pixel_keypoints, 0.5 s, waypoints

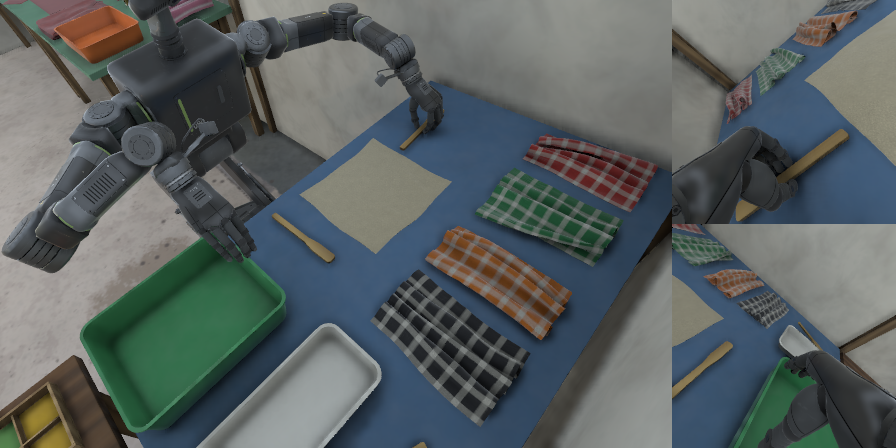R -211 20 748, 12 61 79, 74 47 -47, 96, tips 15 -12 123, 21 106 124, 4 106 125, -13 107 122, -28 104 102. L 259 -292 1110, 12 61 79, -72 -49 49, 17, tips 16 -29 124, 21 -62 126, 4 -62 125, -12 -61 122, -27 -58 109. Base. Camera 740, -12 -61 -79

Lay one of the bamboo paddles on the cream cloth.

R373454500379493500413535500 L588289473582341473588346479t501482494i500509497m500506498r500503499l500500500
